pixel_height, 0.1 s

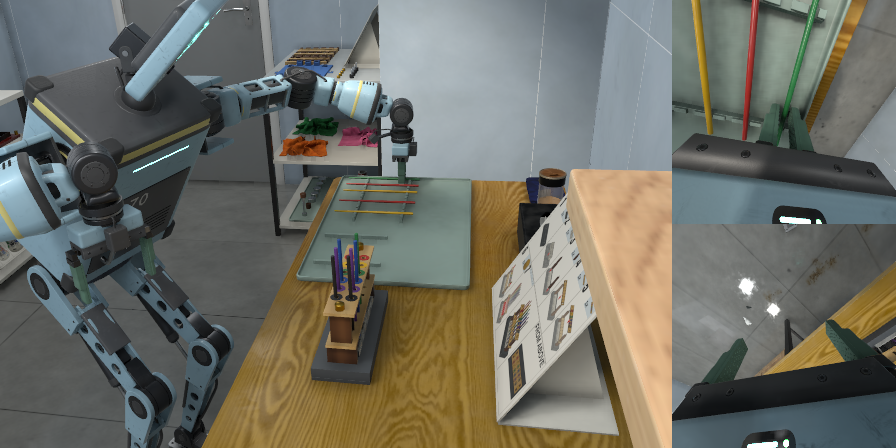R -401 571 965, 0 100 0, 71 0 70, 110. L 163 782 1865, 0 100 -1, 19 1 98, 15. Base. Camera 804, -2 45 90, 100 5 0

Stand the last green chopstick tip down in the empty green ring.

L401177022500500500485
